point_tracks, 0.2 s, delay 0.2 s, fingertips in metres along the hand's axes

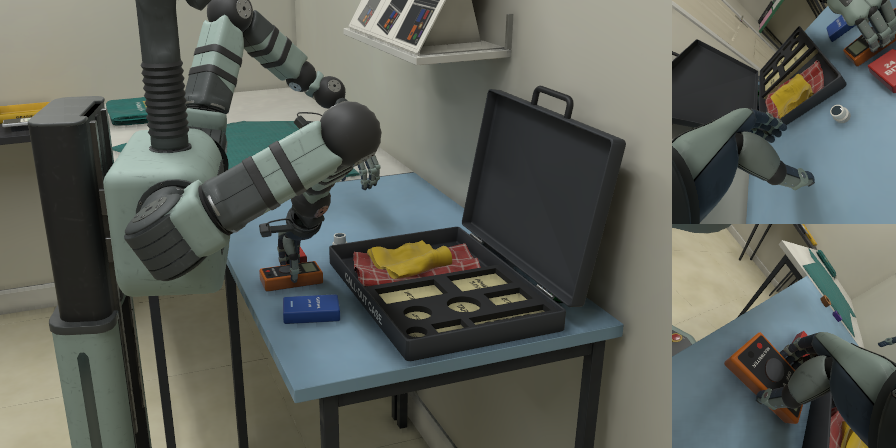R -90 88 1568, -2 94 35, -31 -34 89, 52, tips 13 6 105, 17 71 106, 3 71 105, -11 71 102. L 40 -95 1758, 2 93 36, -61 -27 74, 66, tips 13 0 105, 17 -79 105, 3 -79 105, -11 -79 102. Base. Camera 1484, -2 -93 -37
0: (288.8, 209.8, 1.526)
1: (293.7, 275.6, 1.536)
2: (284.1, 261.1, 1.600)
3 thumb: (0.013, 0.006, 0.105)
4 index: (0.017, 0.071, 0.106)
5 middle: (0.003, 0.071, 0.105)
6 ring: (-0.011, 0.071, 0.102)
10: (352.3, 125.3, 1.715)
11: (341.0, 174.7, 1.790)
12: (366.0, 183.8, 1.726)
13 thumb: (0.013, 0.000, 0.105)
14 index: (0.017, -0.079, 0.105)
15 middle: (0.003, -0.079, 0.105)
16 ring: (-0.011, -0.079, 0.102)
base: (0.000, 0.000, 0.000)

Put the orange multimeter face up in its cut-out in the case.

0: (289.0, 196.0, 1.514)
1: (292.9, 260.8, 1.530)
2: (285.2, 249.7, 1.581)
3 thumb: (0.014, 0.035, 0.100)
4 index: (0.017, 0.054, 0.104)
5 middle: (0.004, 0.061, 0.104)
6 ring: (-0.010, 0.067, 0.102)
10: (352.3, 125.3, 1.715)
11: (341.1, 174.7, 1.790)
12: (365.9, 183.8, 1.726)
13 thumb: (0.012, 0.000, 0.105)
15 middle: (0.003, -0.079, 0.106)
